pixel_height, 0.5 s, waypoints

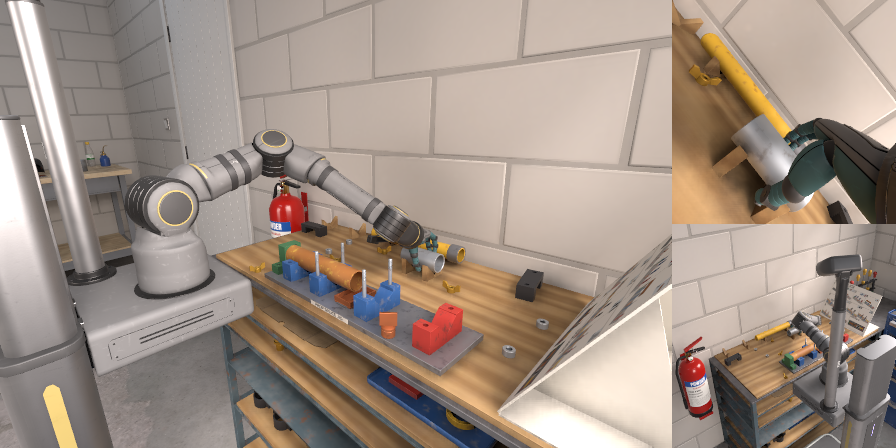R 217 355 863, 28 93 25, 60 -37 71, 63, tips 13 2 104, 17 77 105, 4 77 105. Base. Camera 411, -1 28 96, 100 4 0

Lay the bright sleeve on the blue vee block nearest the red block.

R424257056500500500466t500518500i500488500m500483500
